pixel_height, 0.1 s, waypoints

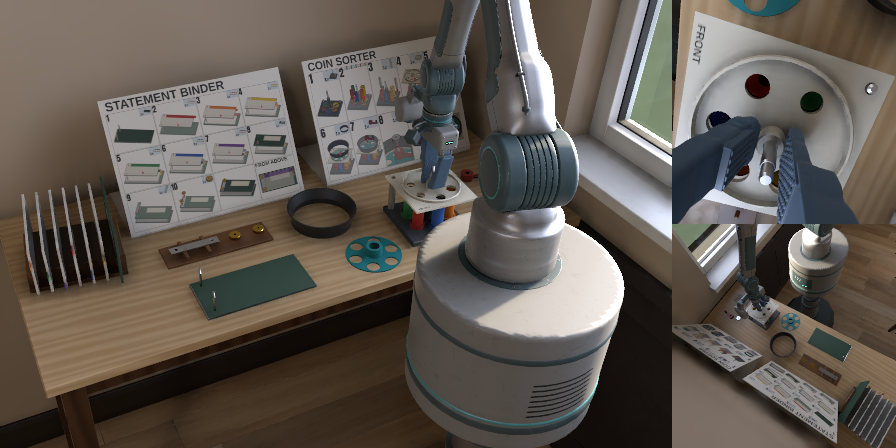R 235 962 1488, 0 100 1, -40 -1 92, 21. Base. Camera 1076, 2 59 81, 100 -3 0

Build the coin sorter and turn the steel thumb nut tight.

R429177114500500500515 B500499500
